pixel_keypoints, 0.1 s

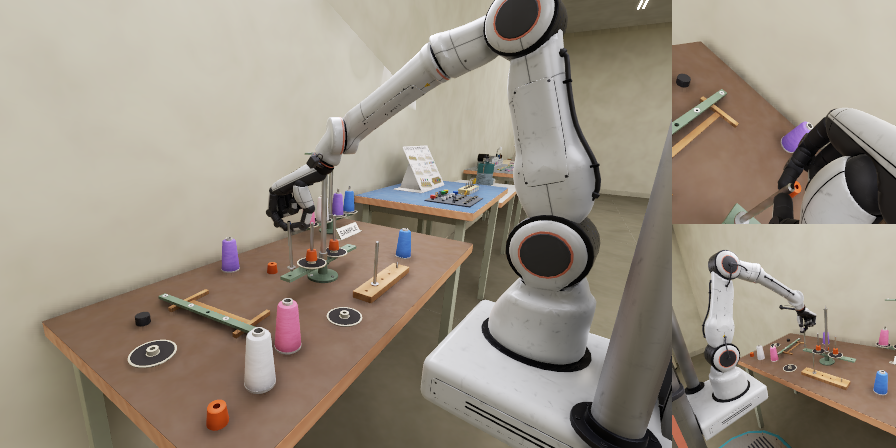R -126 19 921, -4 96 28, -90 -16 41, 0, tips 24 52 154, 27 77 157, 9 64 89, -14 61 80, -31 60 72. Base. Camera 458, 3 -96 -27

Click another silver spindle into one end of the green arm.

R453444500457510499449508502t502510496i502489494m500499501r500500500l501500501 B500500500
